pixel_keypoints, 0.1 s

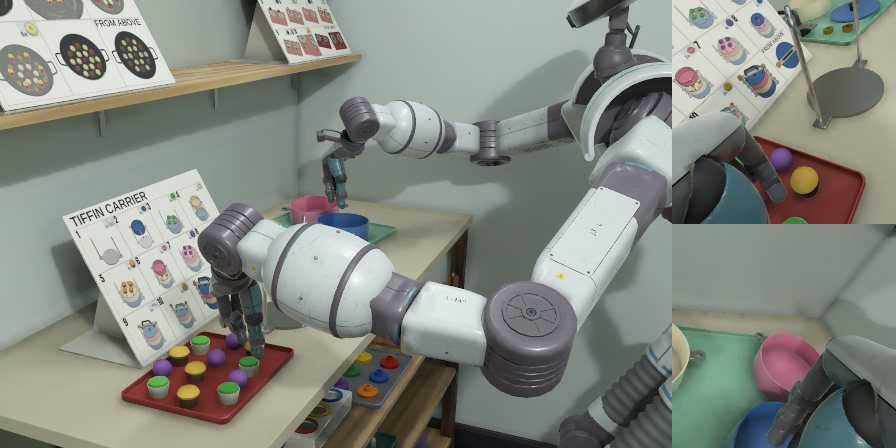R -3 -73 1949, -1 96 29, -32 -28 91, 38, tips 21 5 153, 30 64 155, 6 64 154. L -152 202 1273, 18 94 30, 50 18 -85, 28, tips 21 -24 153, 22 -92 155, 8 -54 93. Base. Camera 635, 1 -96 -29

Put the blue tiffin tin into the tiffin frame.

R498391500501460502494454498t500509500i500500500m500500500 L397577500419679498406665502t500500500i500500500m500500500 B500500500
